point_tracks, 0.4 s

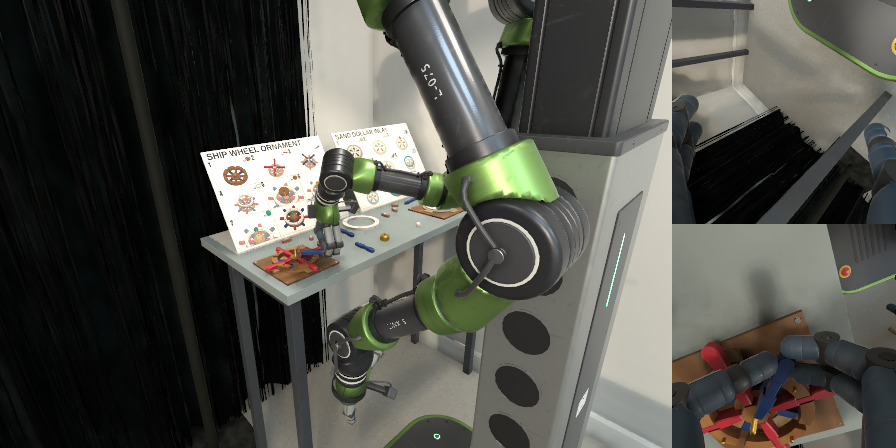R -22 75 940, 2 95 32, 41 29 -87, 5, tips 0 -13 129, 12 7 130, -12 12 131. L 60 346 803, 25 44 86, -39 86 -32, 126, tips 0 75 145, 12 -74 147, -12 -74 147. Base. Camera 1225, -4 -94 -35
0: (325.0, 207.3, 0.902)
1: (324.2, 251.0, 0.951)
2: (328.1, 254.5, 0.929)
3: (0.000, -0.013, 0.129)
4: (0.012, 0.007, 0.130)
5: (-0.012, 0.012, 0.131)
10: (351.1, 378.6, 0.700)
11: (350.2, 417.4, 0.780)
12: (374.7, 349.8, 0.827)
13: (0.000, 0.075, 0.145)
14: (0.012, -0.074, 0.147)
15: (-0.012, -0.074, 0.147)
base: (0.000, 0.000, 0.000)

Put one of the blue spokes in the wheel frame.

0: (325.4, 208.6, 0.902)
1: (324.3, 252.3, 0.951)
2: (327.7, 255.5, 0.931)
3: (0.000, -0.011, 0.128)
4: (0.012, 0.006, 0.130)
5: (-0.012, 0.010, 0.130)
10: (351.2, 378.6, 0.700)
11: (350.3, 417.5, 0.780)
12: (374.8, 349.9, 0.827)
